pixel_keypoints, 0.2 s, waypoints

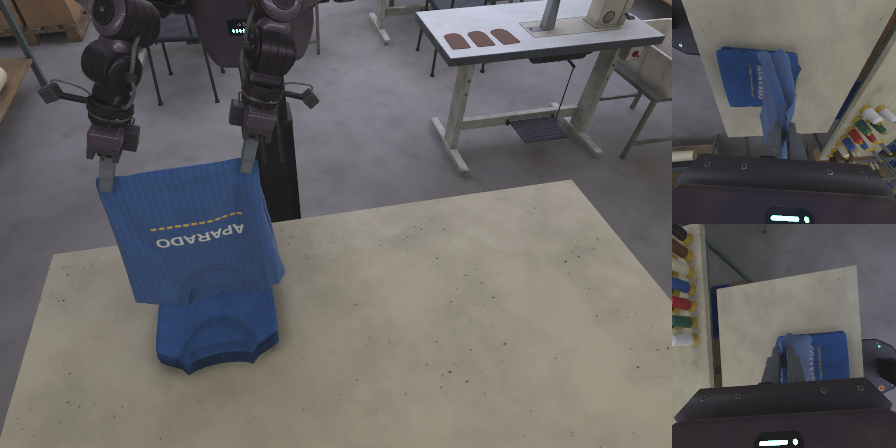R -404 -73 811, -30 80 52, -21 -58 78, 8. L -166 -110 846, -29 80 52, 21 58 -78, 8. Base. Camera 1000, -1 -68 -73

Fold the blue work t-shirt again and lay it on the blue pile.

R273344500269442503271432498 L421317500409413503408404498 B500500500
